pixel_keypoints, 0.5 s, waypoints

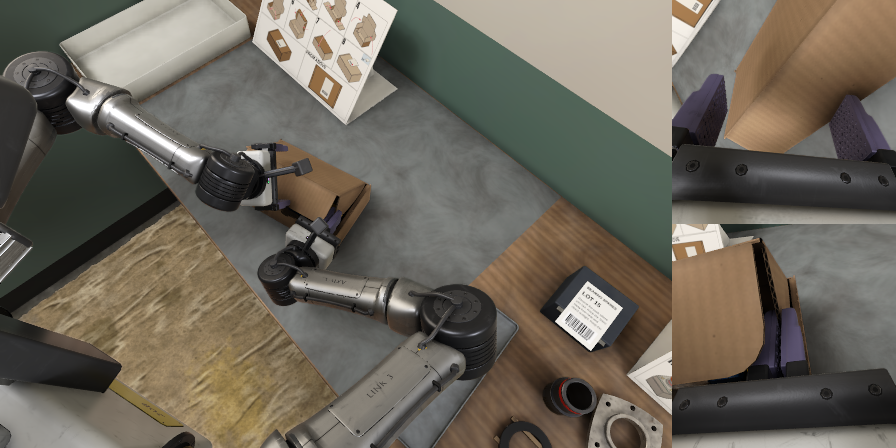R -5 -12 852, 54 -66 53, 84 50 -23, 2. L -113 -94 812, 35 -15 92, 2 99 16, 94. Base. Camera 878, -2 -44 -90

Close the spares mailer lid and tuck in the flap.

R460556492481483499506506489 L402423460439466466435371464 B500500500
